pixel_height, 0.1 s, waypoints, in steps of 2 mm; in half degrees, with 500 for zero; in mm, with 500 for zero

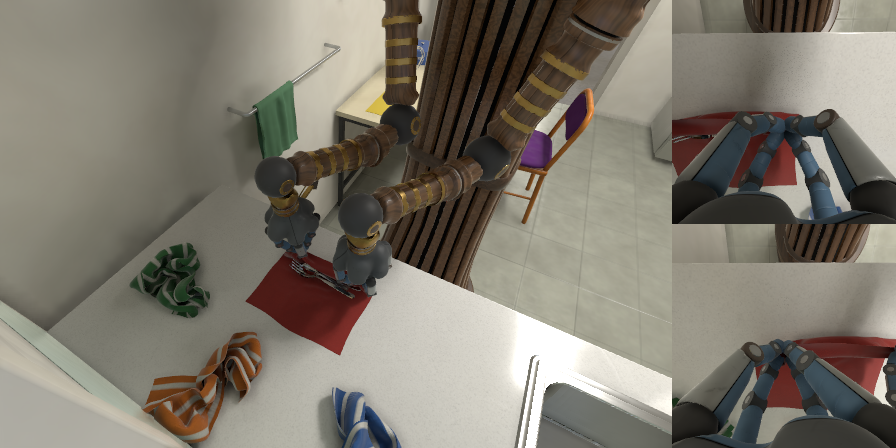R -93 718 561, 9 98 16, 27 13 -95, 5, tips 0 -11 182, 8 0 183, 2 13 181, -12 1 181. L 71 727 463, 9 98 15, 96 -13 25, 4, tips 0 13 175, 10 1 173, 1 -11 174, -10 2 174. Camera 1701, 0 75 67, 100 0 0

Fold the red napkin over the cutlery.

R294252489500500500495t500521488i471500482m498473483r526499483 L359287483500500500496t500492495i489499493m499512493r511497493
